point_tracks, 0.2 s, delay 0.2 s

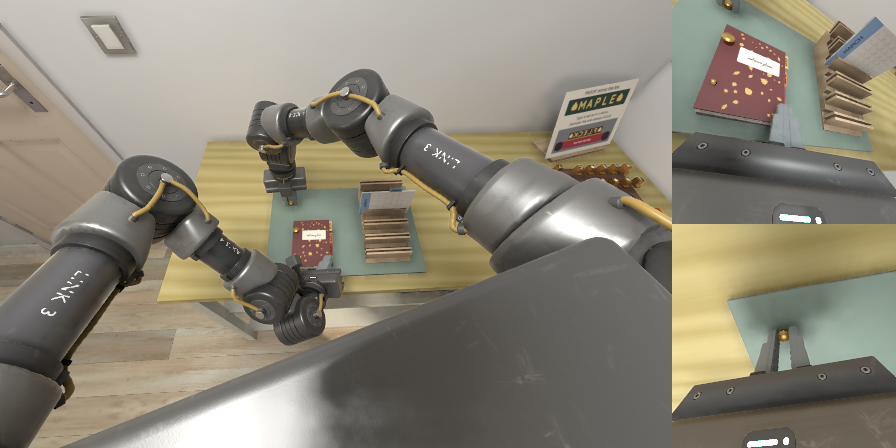R -138 -69 796, 0 54 84, 99 -10 6, 15. L -21 94 666, 22 -41 89, 95 -10 -28, 0. Base. Head -20 57. Camera 1454, 0 -54 -84
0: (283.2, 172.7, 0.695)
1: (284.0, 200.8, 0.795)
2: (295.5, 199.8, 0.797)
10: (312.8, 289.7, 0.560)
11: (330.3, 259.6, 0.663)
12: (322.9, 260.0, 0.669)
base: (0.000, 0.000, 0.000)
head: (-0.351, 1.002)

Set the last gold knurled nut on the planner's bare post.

0: (281.6, 166.8, 0.672)
1: (285.2, 196.6, 0.772)
2: (291.9, 195.3, 0.774)
10: (312.8, 289.6, 0.563)
11: (330.2, 260.2, 0.667)
12: (322.8, 260.6, 0.672)
